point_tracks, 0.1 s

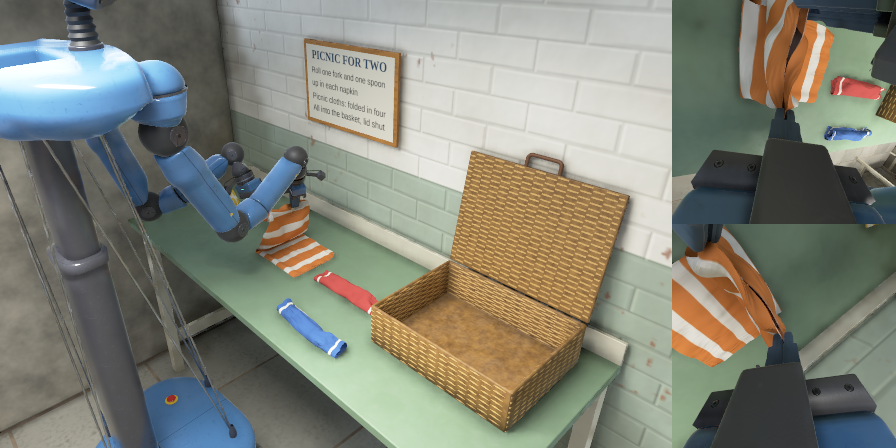R -146 -74 1833, -9 61 79, -36 -76 55, 3. L -248 -32 1759, 39 87 29, 62 -2 -79, 2. Base. Camera 1772, -3 -88 -47
0: (294.3, 178.7, 1.738)
1: (294.4, 204.3, 1.826)
2: (292.4, 199.5, 1.839)
10: (245.7, 181.6, 1.724)
11: (263.1, 213.4, 1.750)
12: (259.8, 213.5, 1.767)
base: (0.000, 0.000, 0.000)

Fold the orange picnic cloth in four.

0: (298.2, 181.5, 1.728)
1: (298.3, 207.6, 1.815)
2: (296.0, 202.6, 1.828)
10: (249.7, 184.2, 1.717)
11: (266.8, 216.5, 1.739)
12: (263.4, 216.8, 1.757)
